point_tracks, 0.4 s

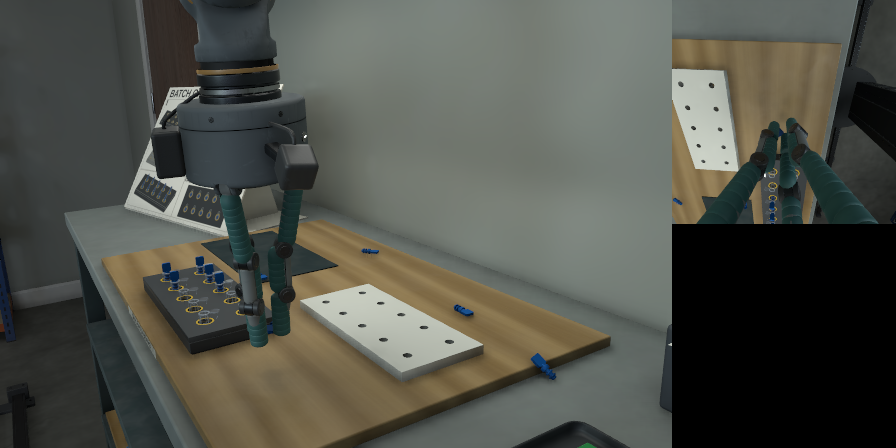R -64 89 520, 5 95 32, -28 32 -91, 13. Base. Camera 278, -4 -97 -25
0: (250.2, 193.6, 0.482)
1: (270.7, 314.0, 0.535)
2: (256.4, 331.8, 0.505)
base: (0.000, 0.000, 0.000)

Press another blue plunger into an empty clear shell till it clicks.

0: (238.5, 175.2, 0.477)
1: (255.3, 284.7, 0.548)
2: (230.0, 297.0, 0.531)
